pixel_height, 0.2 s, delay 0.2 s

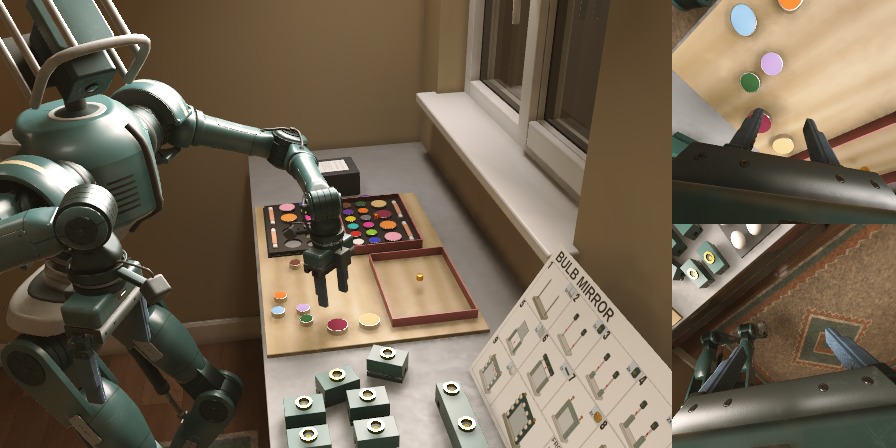R -294 559 681, 0 100 0, -21 0 -98, 110. L -32 813 1194, 6 100 -4, 61 -1 79, 57. Base. Camera 878, -2 48 88, 100 3 0

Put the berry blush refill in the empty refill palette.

R119361319 L336307063504500506500 B500500500
